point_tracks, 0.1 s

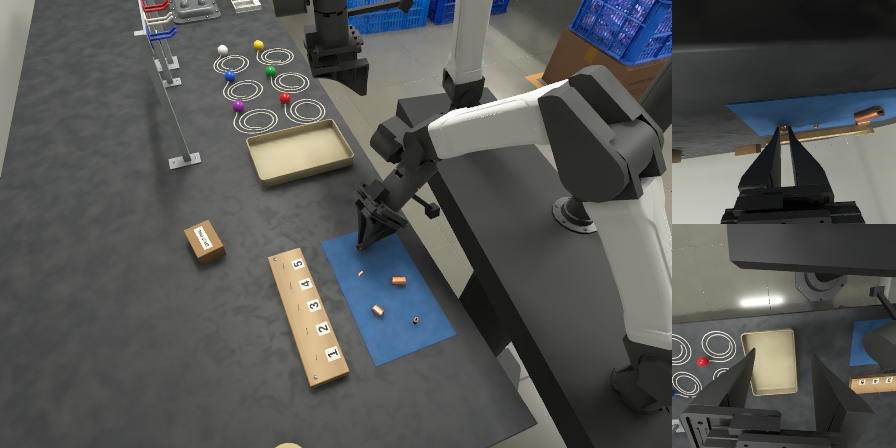R 45 -285 773, 8 60 79, 18 77 -61, 75. L 56 35 760, -65 71 27, 48 65 -59, 12. Camera 634, 1 -62 -79
0: (355.7, 15.3, 0.678)
1: (352.7, 65.0, 0.802)
2: (363.2, 91.7, 0.744)
10: (407.5, 195.9, 0.728)
11: (368.4, 247.0, 0.751)
12: (359.9, 235.9, 0.769)

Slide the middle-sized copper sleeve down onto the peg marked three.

0: (355.7, 15.4, 0.678)
1: (352.6, 65.0, 0.802)
2: (363.2, 91.8, 0.744)
10: (407.2, 197.4, 0.716)
11: (366.1, 247.5, 0.741)
12: (361.0, 240.1, 0.756)
